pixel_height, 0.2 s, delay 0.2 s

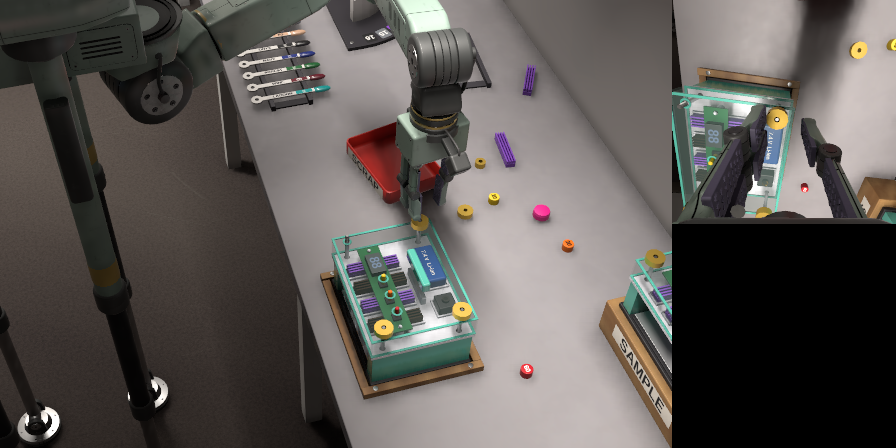R 131 976 970, 0 100 0, 92 0 40, 33. Base. Camera 1135, 0 73 68, 100 0 0

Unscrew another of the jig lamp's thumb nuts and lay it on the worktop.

R420215126499529501500 B500500500
